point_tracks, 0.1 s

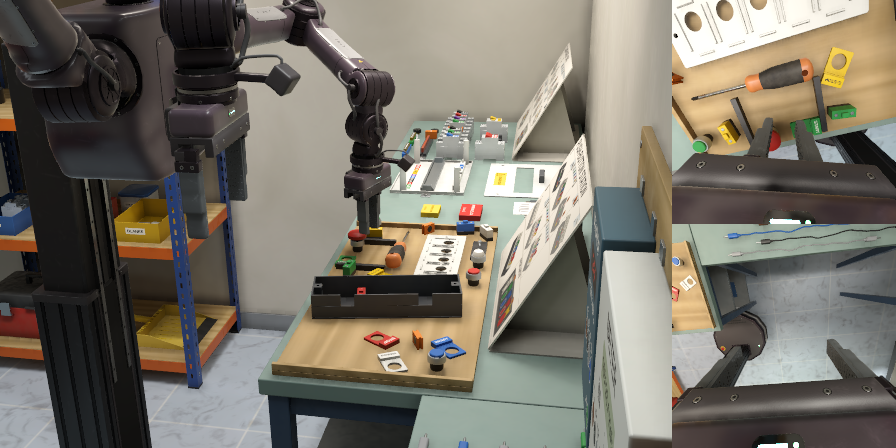R -128 -18 936, 4 93 36, -24 35 -90, 110. L 69 2 1763, 4 93 36, -55 32 -77, 29. Base. Camera 711, -4 -93 -35
0: (207.8, 98.2, 0.893)
1: (238.1, 187.4, 0.995)
2: (195.0, 227.6, 0.877)
10: (366.7, 168.5, 1.720)
11: (362.1, 228.0, 1.744)
12: (374.3, 220.4, 1.782)
base: (0.000, 0.000, 0.000)

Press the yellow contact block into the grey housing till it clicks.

0: (208.3, 98.0, 0.894)
1: (238.4, 187.2, 0.995)
2: (195.4, 227.4, 0.878)
10: (368.9, 160.2, 1.776)
11: (367.1, 218.2, 1.798)
12: (373.4, 210.4, 1.841)
